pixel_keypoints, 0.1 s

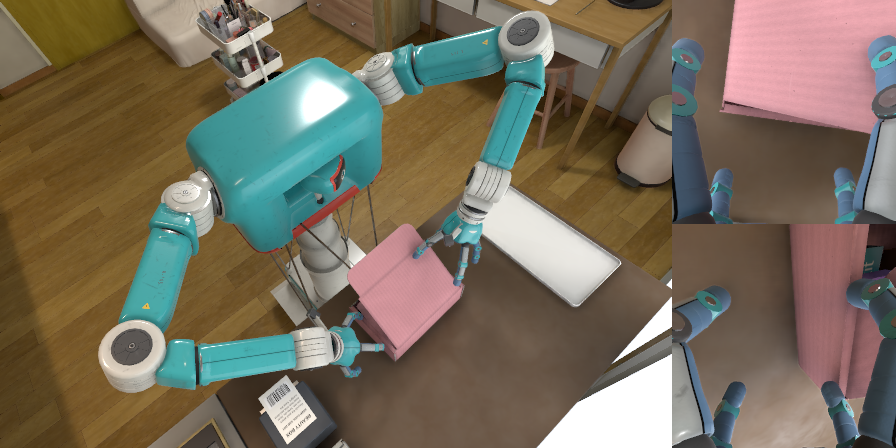R 51 276 922, 47 22 85, 88 -6 -47, 95, tips 0 -55 123, 61 0 122, 0 53 123, -54 0 123. L 256 77 930, -21 75 63, -97 -8 -22, 126, tips 0 75 122, 73 0 123, 0 -73 123, -72 0 123. Base. Camera 1739, -14 -55 -82

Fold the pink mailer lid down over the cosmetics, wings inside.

R497680509497677508545683508t500500500i468500500m500500500r500500500 L626489515581546523638544516t500494502i500500500m500500500r500500500
